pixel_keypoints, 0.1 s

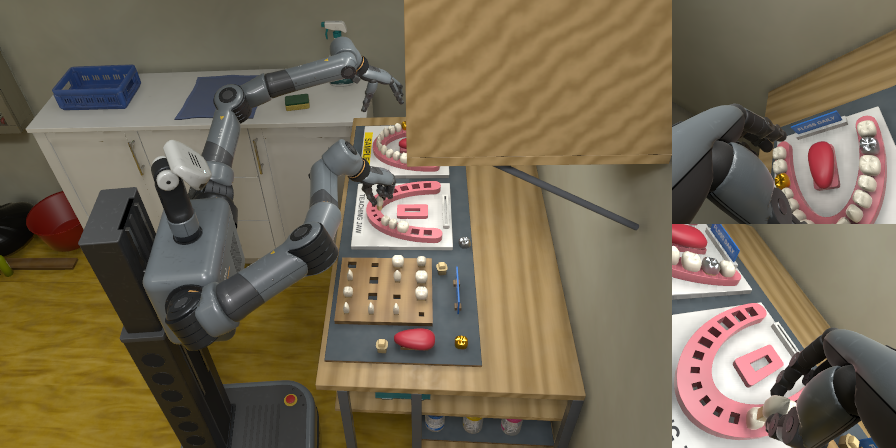R 124 -71 1707, 9 73 67, 94 -29 19, 6, tips 16 30 123, 25 60 125, 6 45 63, -14 43 56. L 144 -378 1897, 11 72 69, -95 28 -15, 96, tips 17 13 122, 29 -106 123, 6 -107 125, -18 -107 121. Camera 1270, -9 -72 -69

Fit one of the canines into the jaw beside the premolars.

R540420518539470518545467517t503510497i499489496m500500500r500500500 L543268500
